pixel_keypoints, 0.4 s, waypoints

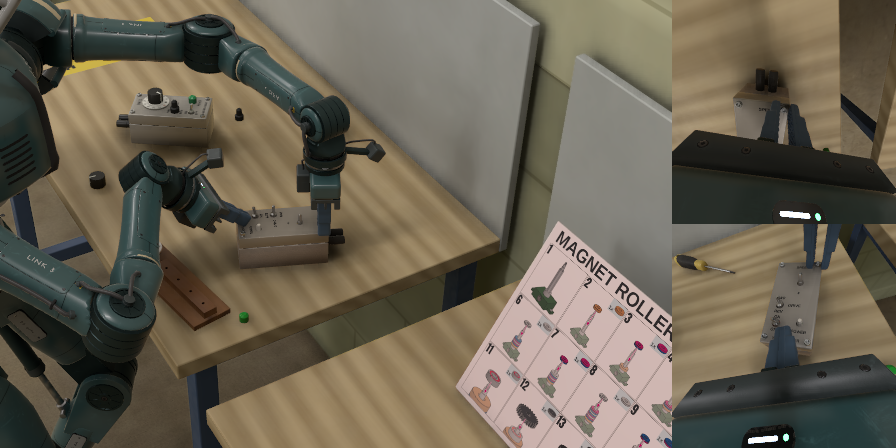R -158 -11 1865, 66 30 69, 46 56 -69, 0. L -20 0 1860, -2 78 63, 4 63 -78, 13. Base. Camera 1247, 2 -78 -63

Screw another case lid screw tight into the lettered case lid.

R352459502402489503407502501 L489412500495505503480494497 B500500500
